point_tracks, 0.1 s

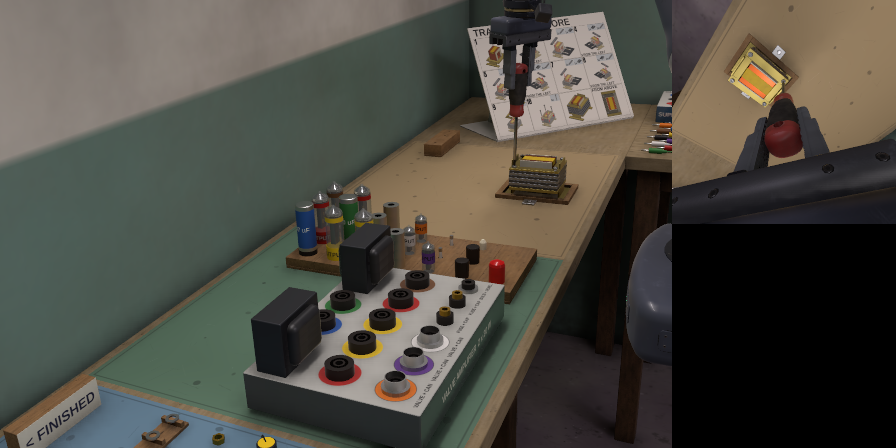R 346 -272 1421, 4 92 40, -86 23 -45, 31. Base. Camera 1329, -7 -93 -37
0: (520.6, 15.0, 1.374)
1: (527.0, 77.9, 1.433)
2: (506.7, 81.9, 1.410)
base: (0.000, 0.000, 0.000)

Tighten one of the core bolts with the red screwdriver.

0: (521.0, 12.3, 1.373)
1: (524.8, 75.6, 1.431)
2: (509.5, 79.0, 1.410)
